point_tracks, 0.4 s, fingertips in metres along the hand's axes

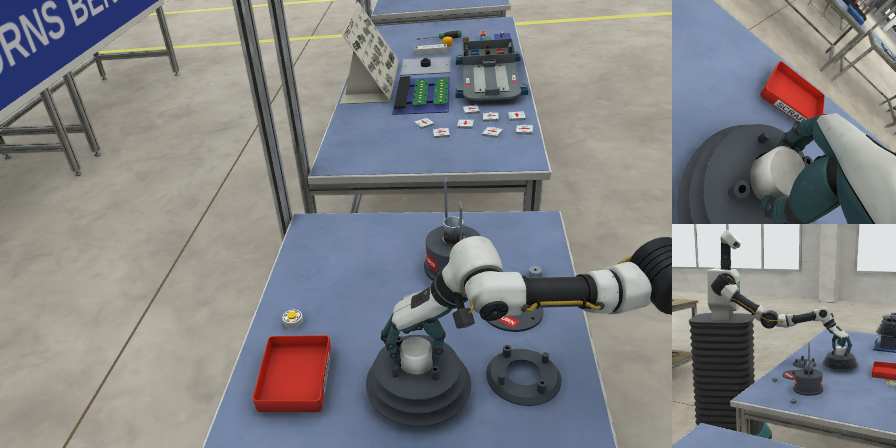R 145 233 1106, 12 82 55, -98 0 21, 51, tips 16 13 124, 24 79 125, 6 80 125, -10 43 56, -22 42 51. Base. Camera 923, -12 -82 -56
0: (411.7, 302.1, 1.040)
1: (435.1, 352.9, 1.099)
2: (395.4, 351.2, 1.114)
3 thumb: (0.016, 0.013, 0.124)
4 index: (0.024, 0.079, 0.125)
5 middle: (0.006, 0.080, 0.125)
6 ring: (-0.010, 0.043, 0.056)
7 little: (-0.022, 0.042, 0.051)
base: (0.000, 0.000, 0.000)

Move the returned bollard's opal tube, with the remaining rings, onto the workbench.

0: (411.6, 302.1, 1.040)
1: (435.2, 353.0, 1.099)
2: (394.8, 351.2, 1.114)
3 thumb: (0.015, 0.011, 0.124)
4 index: (0.024, 0.081, 0.125)
5 middle: (0.006, 0.082, 0.125)
6 ring: (-0.011, 0.043, 0.056)
